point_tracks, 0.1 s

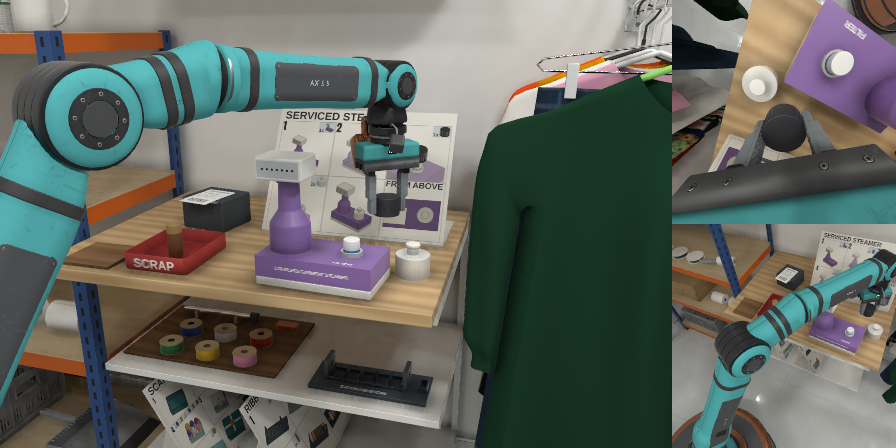R 95 -35 1145, 1 95 30, -94 11 -32, 49. Camera 443, -1 -95 -30
0: (386.2, 141.3, 1.109)
1: (401.9, 202.6, 1.156)
2: (368.6, 206.4, 1.134)

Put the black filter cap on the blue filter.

0: (363.9, 138.0, 1.057)
1: (378.6, 202.4, 1.104)
2: (348.8, 206.2, 1.083)
